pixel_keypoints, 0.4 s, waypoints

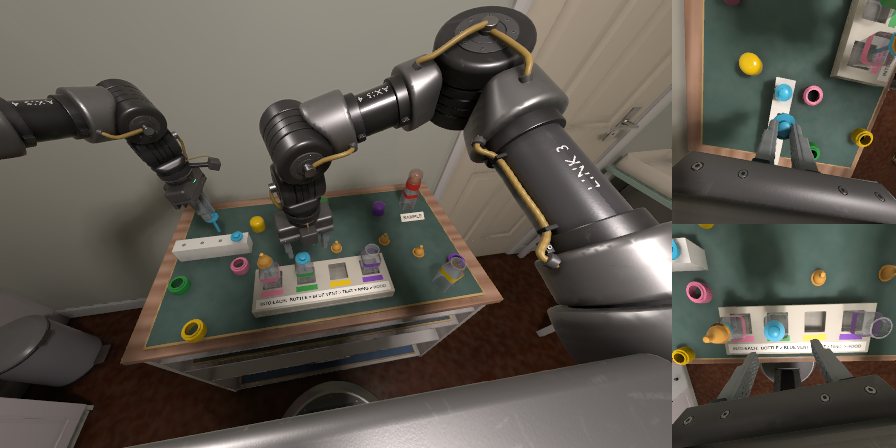R -67 55 529, -3 60 80, 94 -26 23, 72. L -355 -30 621, 10 65 75, 13 74 -66, 18. Base. Camera 638, 0 -67 -75

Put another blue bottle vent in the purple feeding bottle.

R541492547517550531549530537 L394426434414488447416476440 B500500500
